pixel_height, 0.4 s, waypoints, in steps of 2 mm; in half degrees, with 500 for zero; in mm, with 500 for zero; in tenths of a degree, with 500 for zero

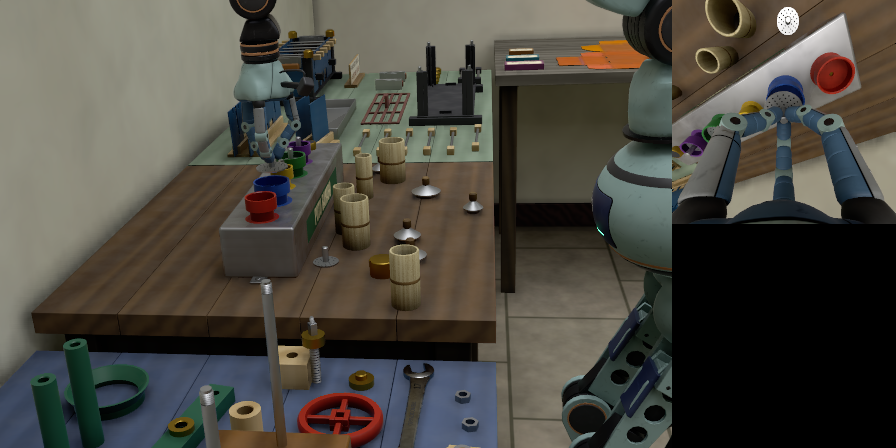R -130 384 1365, 1 100 0, -93 1 -36, 4, tips 0 -10 146, 8 5 146, -9 5 146. Base. Camera 1352, -2 35 94, 100 6 0

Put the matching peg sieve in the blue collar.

R268153483500500501496t500513493i483490489m517491489 B500500500
